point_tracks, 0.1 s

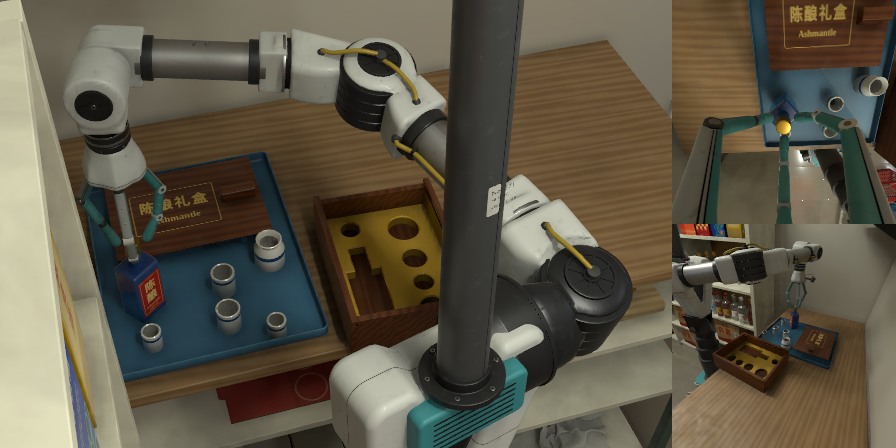R -300 29 1437, 0 69 73, 96 20 -19, 35, tips 0 -25 199, 21 12 200, -20 12 199. Base. Camera 1223, 0 -69 -73
0: (118.0, 184.4, 1.350)
1: (113.9, 238.9, 1.442)
2: (148.5, 246.7, 1.432)
3: (0.000, -0.025, 0.199)
4: (0.021, 0.012, 0.200)
5: (-0.020, 0.012, 0.199)
base: (0.000, 0.000, 0.000)

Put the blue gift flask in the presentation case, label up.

0: (116.0, 176.1, 1.337)
1: (102.1, 229.0, 1.432)
2: (156.6, 241.4, 1.416)
3: (0.000, -0.042, 0.199)
4: (0.036, 0.021, 0.200)
5: (-0.036, 0.021, 0.199)
